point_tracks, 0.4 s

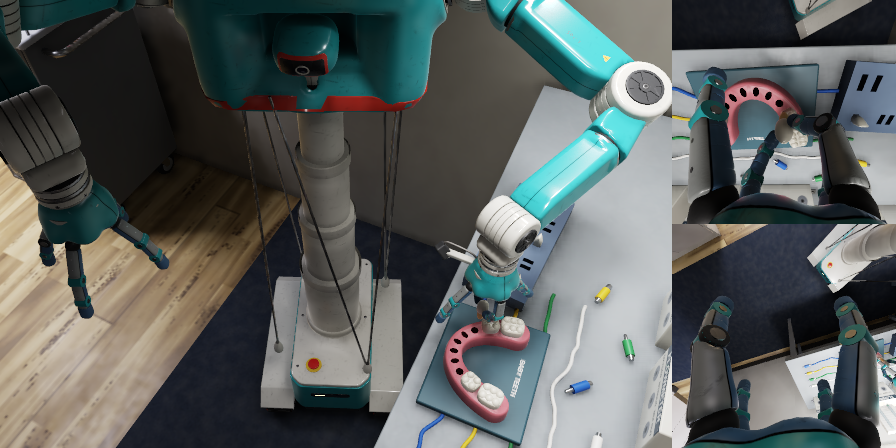R -290 45 740, 3 65 76, 100 2 -6, 126, tips 0 -73 123, 72 0 123, 0 72 123, -72 0 123. L 253 141 1014, 3 65 76, -28 -73 63, 14, tips 0 14 123, 79 0 121, 0 -14 122, -85 0 117. Base. Camera 988, -3 -65 -76
0: (67.3, 193.6, 0.648)
1: (47.3, 257.7, 0.744)
2: (160.9, 260.4, 0.735)
3: (0.000, -0.073, 0.123)
4: (0.072, 0.000, 0.123)
5: (0.000, 0.072, 0.123)
6: (-0.072, 0.000, 0.123)
10: (494.9, 263.9, 0.923)
11: (477.9, 297.2, 1.025)
12: (486.6, 313.5, 1.003)
13: (0.000, 0.014, 0.123)
14: (0.079, 0.000, 0.121)
15: (0.000, -0.014, 0.122)
16: (-0.085, 0.000, 0.117)
base: (0.000, 0.000, 0.000)

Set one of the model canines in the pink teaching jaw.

0: (67.7, 193.2, 0.648)
1: (47.6, 257.3, 0.744)
2: (161.2, 260.1, 0.735)
10: (490.1, 274.6, 0.934)
11: (475.5, 310.2, 1.031)
12: (480.5, 319.9, 1.018)
13: (0.000, 0.004, 0.118)
15: (0.000, 0.002, 0.114)
